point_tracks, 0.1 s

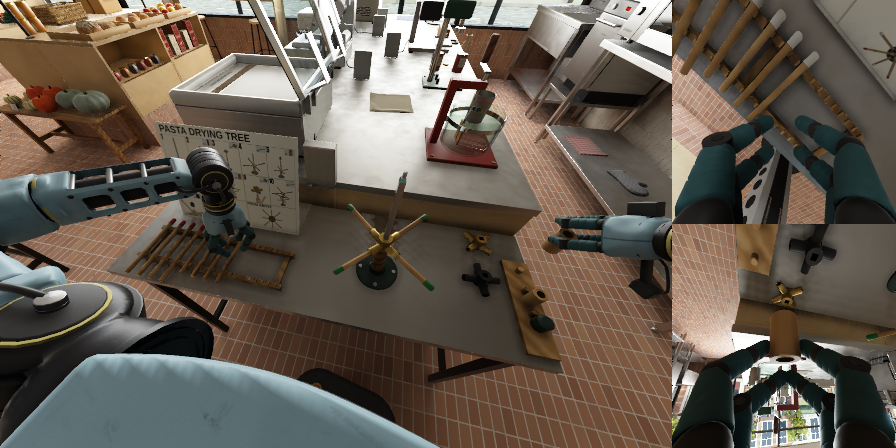R 457 11 443, -6 -8 99, -100 7 -5, 24, tips 18 -19 130, 19 21 131, -19 8 129, -19 -3 129. L -262 53 569, -15 67 73, 83 -31 46, 21, tips 19 19 131, 19 -18 131, -19 -19 131, -19 19 131. Base. Camera 1371, 0 -63 -78
0: (655.6, 237.7, 0.324)
1: (576.0, 227.8, 0.445)
2: (555.2, 229.5, 0.442)
3: (0.018, -0.019, 0.130)
4: (0.019, 0.021, 0.131)
5: (-0.019, 0.008, 0.129)
6: (-0.019, -0.003, 0.129)
10: (221.4, 210.1, 0.482)
11: (240.2, 240.9, 0.579)
12: (223.4, 246.6, 0.560)
13: (0.019, 0.019, 0.131)
14: (0.019, -0.018, 0.131)
15: (-0.019, -0.019, 0.131)
16: (-0.019, 0.019, 0.131)
base: (0.000, 0.000, 0.000)

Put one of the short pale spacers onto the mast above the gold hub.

0: (692.8, 205.4, 0.278)
1: (585.6, 204.3, 0.399)
2: (571.0, 206.3, 0.396)
3: (0.018, -0.005, 0.125)
4: (0.019, -0.003, 0.121)
5: (-0.019, -0.011, 0.119)
6: (-0.019, 0.014, 0.119)
10: (204.4, 211.0, 0.489)
11: (227.9, 240.7, 0.586)
12: (210.7, 244.3, 0.573)
14: (0.019, -0.019, 0.131)
15: (-0.019, -0.018, 0.131)
